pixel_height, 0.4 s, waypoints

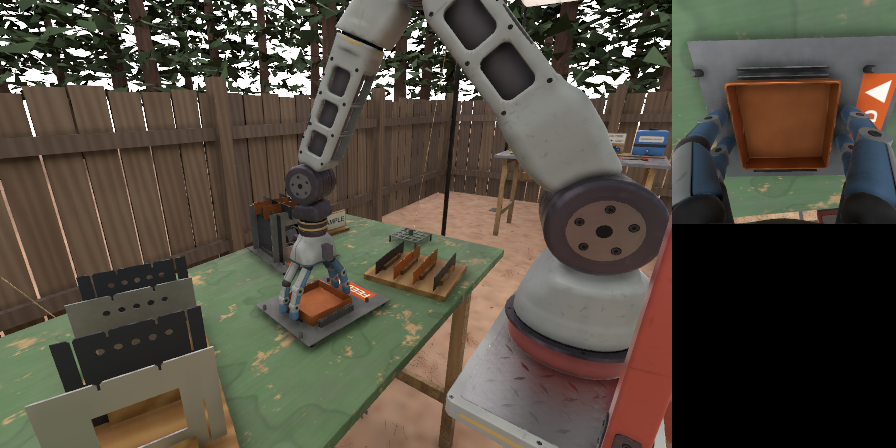R -50 381 637, 0 100 0, 74 0 67, 126, tips 18 -71 147, 18 72 147, -18 72 147, -18 -70 147. Camera 414, -1 32 95, 100 2 0

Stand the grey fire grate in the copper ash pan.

R317274084500500500486t500511500i500492500m500492500r500507500
